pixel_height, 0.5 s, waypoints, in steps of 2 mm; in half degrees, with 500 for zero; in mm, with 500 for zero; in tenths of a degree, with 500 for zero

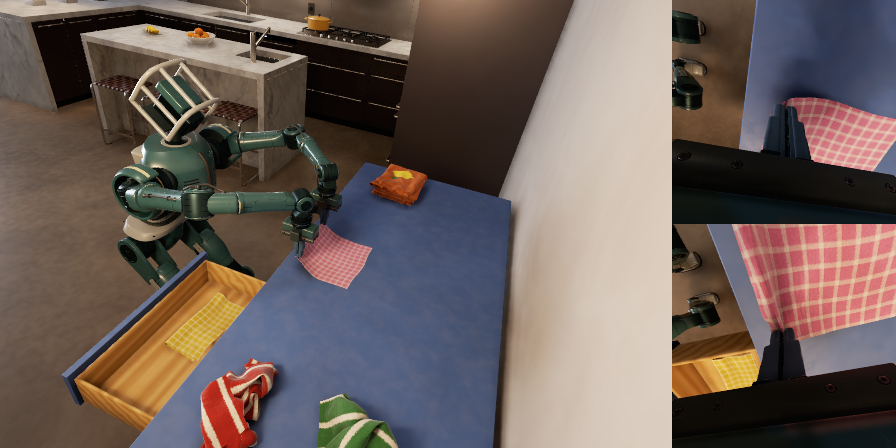R -42 861 1043, -1 100 1, 93 1 -37, 2. L 37 862 1241, 0 100 1, 93 0 -37, 2. Base. Camera 1761, 6 57 82, 100 -10 0

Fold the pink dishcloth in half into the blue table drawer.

R299248457500500500498 L323217457500500500498
